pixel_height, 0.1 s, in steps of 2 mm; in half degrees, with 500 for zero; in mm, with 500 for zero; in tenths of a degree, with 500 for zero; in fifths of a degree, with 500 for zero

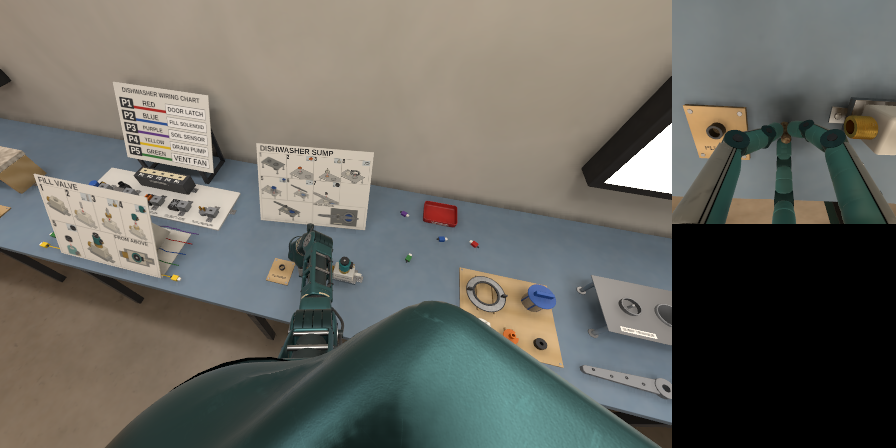R -101 863 429, 0 100 0, 76 0 -65, 9, tips 0 -10 153, 12 7 154, -12 7 153. Base. Head -49 54. Camera 1716, 0 81 58, 100 0 0

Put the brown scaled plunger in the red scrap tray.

R305265435500497500491t500511493i485491490m515491490 B500500500
